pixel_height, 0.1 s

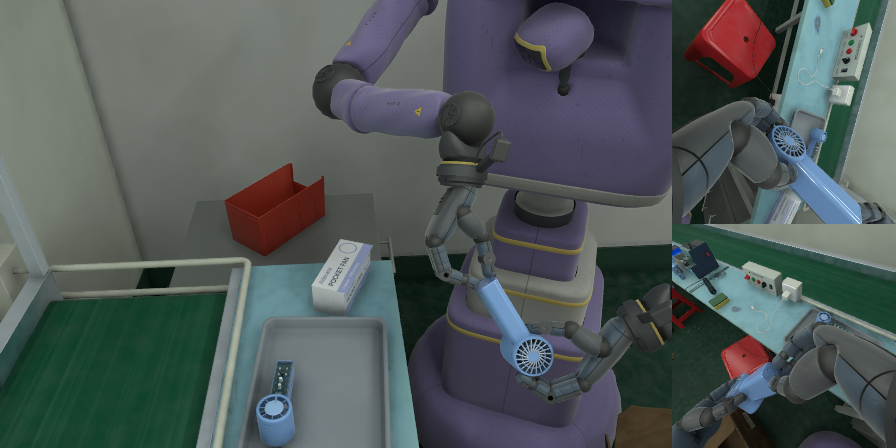R 159 496 577, 50 74 -46, -87 40 -30, 9, tips 17 26 105, 26 51 106, 7 51 106. L 224 574 514, -94 0 34, 16 -87 46, 46, tips 10 -14 104, 26 -76 106, 7 -76 106. Camera 761, -3 58 82, 100 4 0

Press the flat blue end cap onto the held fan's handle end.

R482283253500500500491t501516495i500489495m500495498 L526345193500501501485t503473493i501524495m501514498
